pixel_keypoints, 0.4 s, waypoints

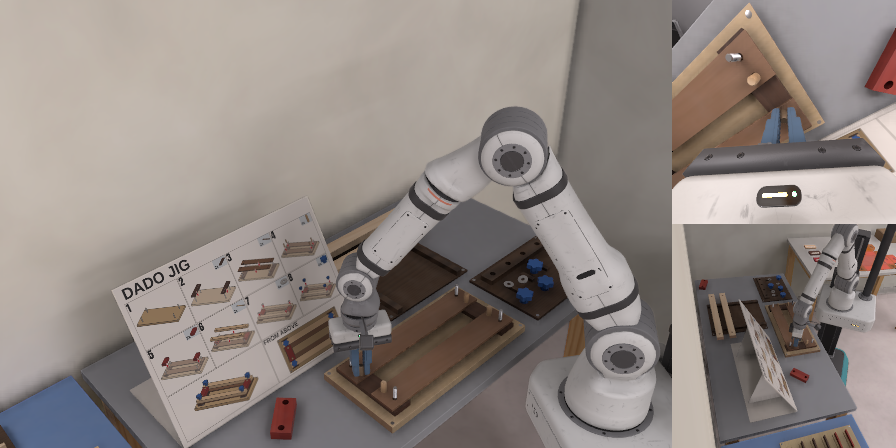R 49 281 1433, 4 83 55, -98 15 -15, 10. Base. Camera 1922, -4 -84 -55

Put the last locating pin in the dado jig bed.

R523643500541709502506718498 B500500500
